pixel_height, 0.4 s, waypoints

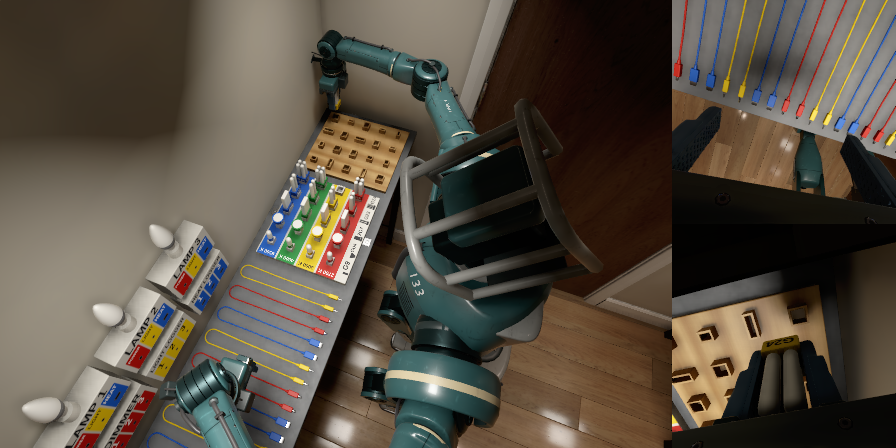R -41 925 967, 1 100 -1, 37 0 93, 31. L -215 811 68, 0 100 0, 27 0 96, 110. Base. Camera 1045, -3 87 48, 100 4 0

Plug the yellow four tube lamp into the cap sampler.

R336136118500500500469 L239399234 B500500500
